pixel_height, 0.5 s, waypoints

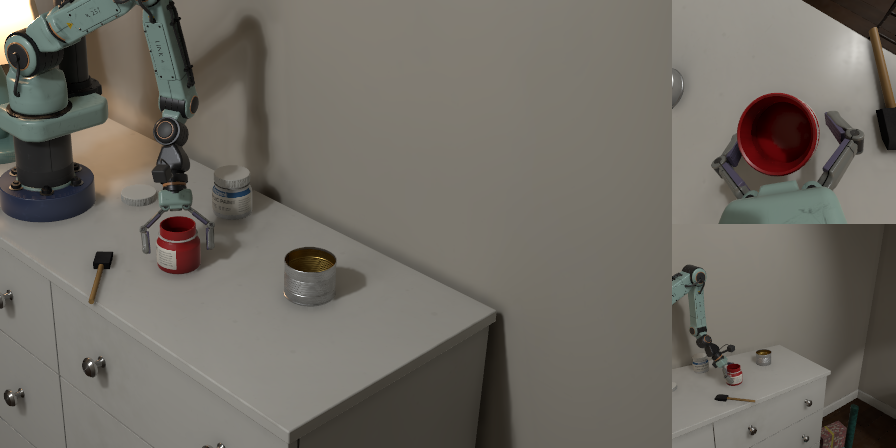R -228 909 1616, 11 81 -58, -98 1 -18, 92. Camera 936, 2 46 89, 100 -3 0

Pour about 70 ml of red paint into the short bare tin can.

R178251028500500501460
